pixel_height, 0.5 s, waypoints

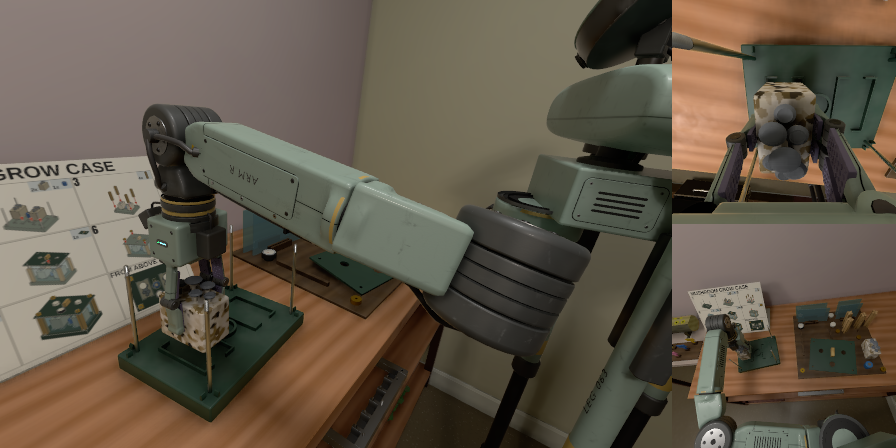R -175 293 385, 0 100 0, 41 0 91, 51. Base. Camera 395, 4 34 94, 99 -11 0

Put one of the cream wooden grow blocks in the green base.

R194315090501500500494 B500500500
